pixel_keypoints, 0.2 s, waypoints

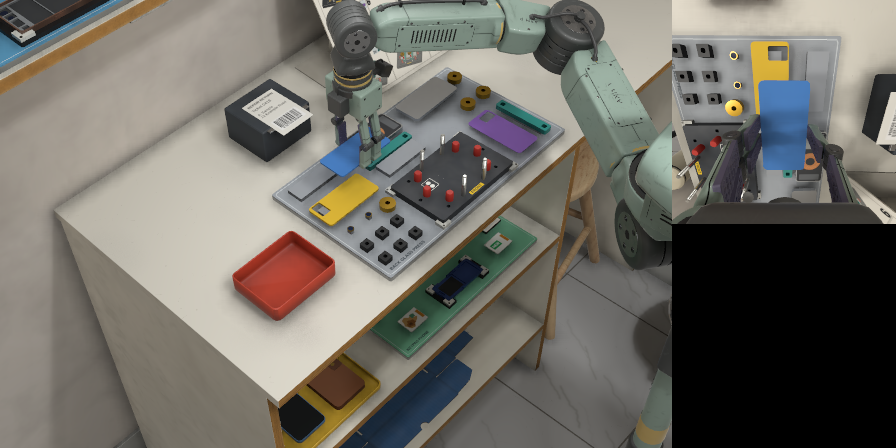R 34 -138 1669, 4 67 74, -71 -50 49, 57. Base. Camera 2080, -5 -68 -73

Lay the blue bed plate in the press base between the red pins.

R549300498565393498535366497
